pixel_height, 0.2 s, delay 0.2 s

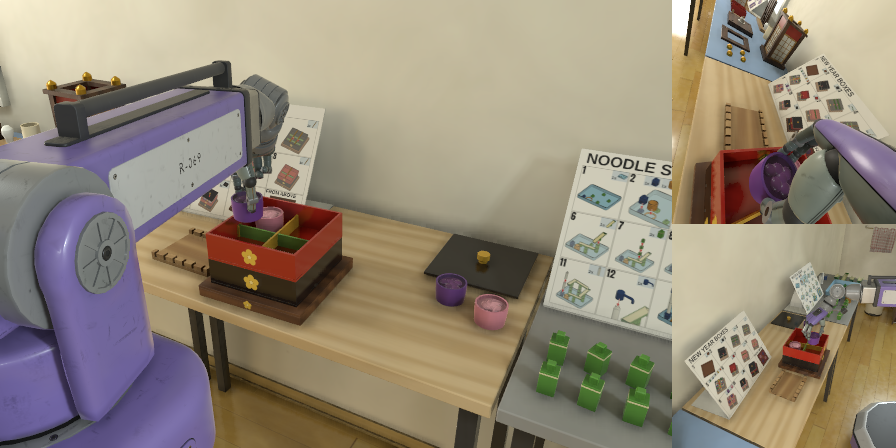R -164 425 948, 1 100 -1, -36 1 93, 52, tips 15 13 122, 24 80 123, 6 80 123, -8 30 69, -17 31 61. Base. Camera 619, 0 45 89, 100 0 0

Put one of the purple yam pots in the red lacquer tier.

R239204179499495501485t500509499i499494500m500494499r500500497l501500499 B500500500
